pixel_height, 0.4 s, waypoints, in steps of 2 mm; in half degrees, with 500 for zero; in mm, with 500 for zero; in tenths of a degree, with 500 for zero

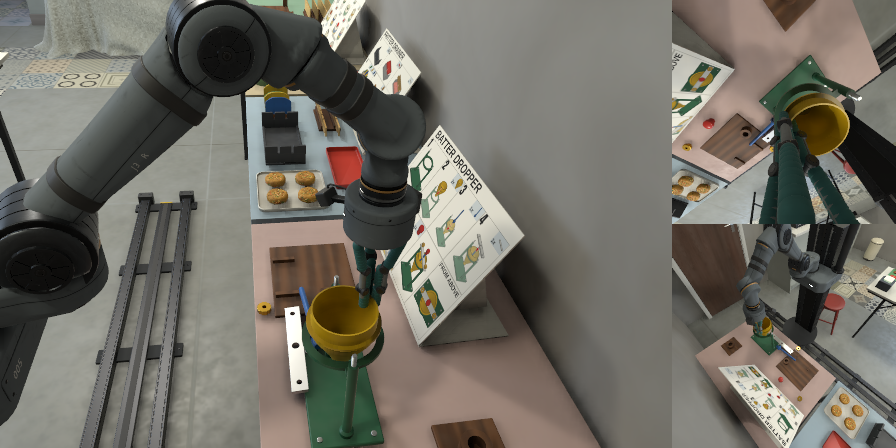R 81 582 582, 0 100 0, 18 0 -98, 6. Base. Camera 1541, 3 60 80, 100 -5 0

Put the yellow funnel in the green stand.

R366307467500500500494
